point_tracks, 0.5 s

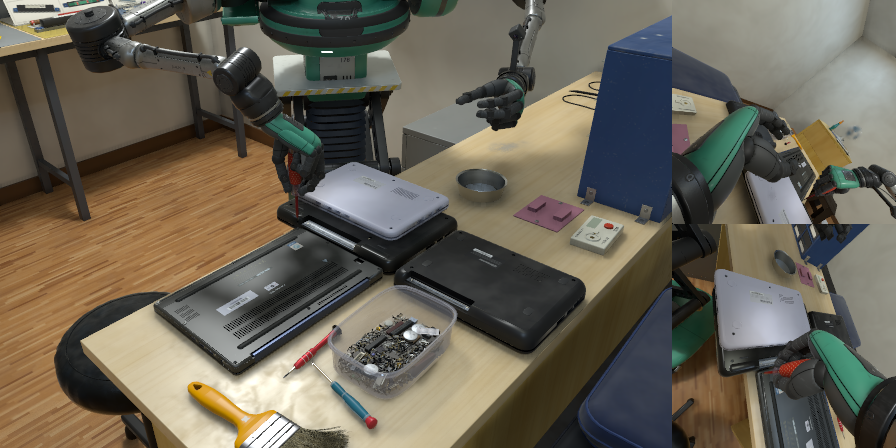R -69 -66 1053, -9 89 44, 99 4 13, 10, tips 15 33 124, 24 58 125, 6 57 125, -10 43 56, -22 42 51. L 247 -215 1084, -89 27 -38, -46 -42 78, 42, tips 15 -18 124, 23 -75 126, 6 -75 125, -10 -40 66, -21 -39 60. Base. Camera 584, -2 -86 -51
0: (300.0, 118.1, 1.000)
1: (287.1, 184.5, 1.051)
2: (304.0, 185.3, 1.054)
3: (0.015, 0.033, 0.124)
4: (0.024, 0.058, 0.125)
5: (0.006, 0.057, 0.125)
6: (-0.010, 0.043, 0.056)
7: (-0.022, 0.042, 0.051)
10: (524.0, 90.5, 1.130)
11: (461.9, 98.8, 1.109)
12: (483.9, 107.9, 1.060)
13: (0.015, -0.018, 0.124)
14: (0.023, -0.075, 0.126)
15: (0.006, -0.075, 0.125)
16: (-0.010, -0.040, 0.066)
17: (-0.021, -0.039, 0.060)
base: (0.000, 0.000, 0.000)

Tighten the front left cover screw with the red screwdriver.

0: (294.7, 116.9, 1.003)
1: (289.7, 186.1, 1.045)
2: (299.7, 184.0, 1.057)
3: (0.015, 0.049, 0.118)
4: (0.022, 0.050, 0.122)
5: (0.006, 0.052, 0.123)
6: (-0.010, 0.044, 0.056)
7: (-0.021, 0.042, 0.050)
10: (524.1, 90.6, 1.130)
11: (462.0, 98.8, 1.109)
12: (484.1, 107.9, 1.060)
13: (0.015, -0.018, 0.125)
16: (-0.010, -0.041, 0.066)
